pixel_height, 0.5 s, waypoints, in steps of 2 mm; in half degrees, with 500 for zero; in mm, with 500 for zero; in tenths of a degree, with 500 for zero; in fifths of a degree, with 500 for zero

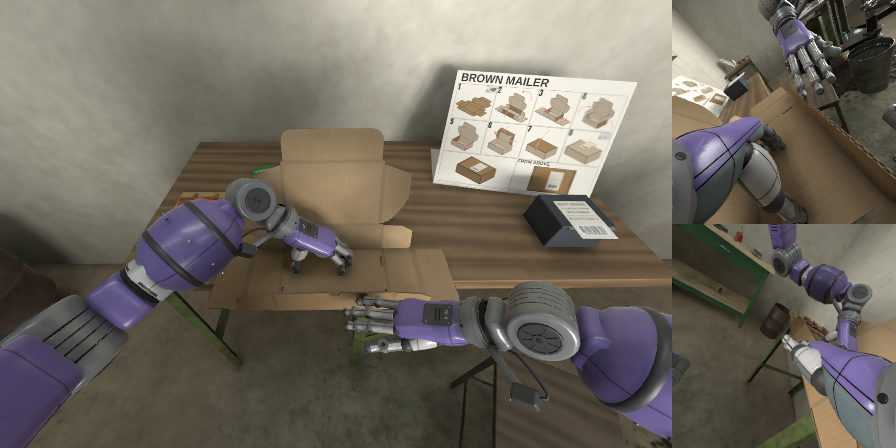R 114 485 153, -14 99 5, -94 -15 31, 29, tips 55 104 74, 27 144 97, 4 153 102, -24 136 106. L -37 491 311, 1 100 1, -100 1 1, 88, tips 16 3 124, 21 -95 125, 4 -105 125, -13 -97 121. Base. Head 0 48. Camera 1307, 0 74 67, 100 0 0

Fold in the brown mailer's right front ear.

R408367405503500511499t500500501i500500500m500500500r507508493 L317274398499500502480t499487501i500506501m500506501r500500500 B501500500 E500499
